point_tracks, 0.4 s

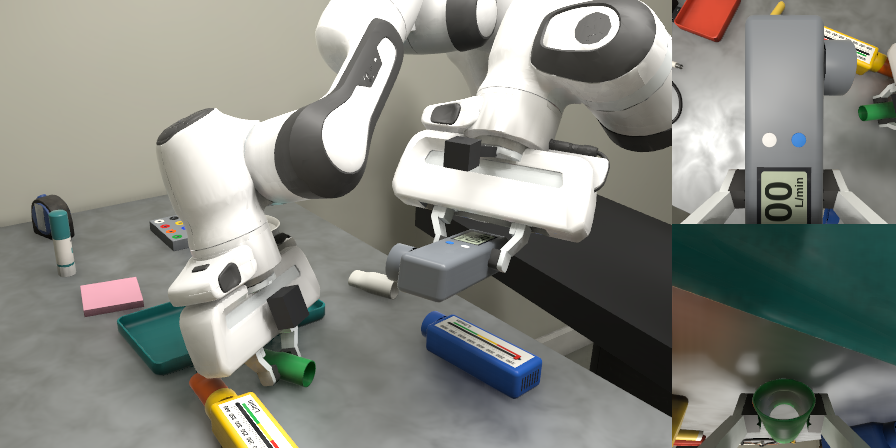R -64 155 800, 33 92 19, 47 -33 82, 30. L 133 26 705, -33 93 -15, -82 -21 53, 46. Camera 462, 0 -93 -38
0: (239.5, 263.4, 0.778)
1: (265.7, 373.1, 0.779)
2: (289.7, 350.9, 0.821)
10: (506.7, 137.8, 0.722)
11: (440.1, 241.8, 0.722)
12: (501.8, 257.3, 0.687)

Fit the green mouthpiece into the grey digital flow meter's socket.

0: (236.9, 242.4, 0.773)
1: (266.1, 350.5, 0.779)
2: (285.7, 333.2, 0.812)
10: (503.5, 136.7, 0.727)
11: (441.7, 241.2, 0.724)
12: (493.6, 254.1, 0.694)
